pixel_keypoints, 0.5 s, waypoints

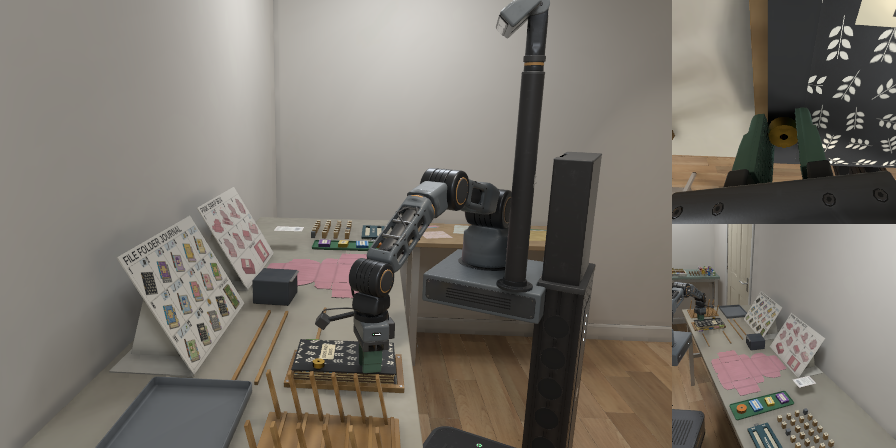R 71 291 1105, 0 97 23, -18 -23 96, 23. Base. Camera 581, 1 -97 -22

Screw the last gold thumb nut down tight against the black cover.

R534624499529709503535699495 B500500500
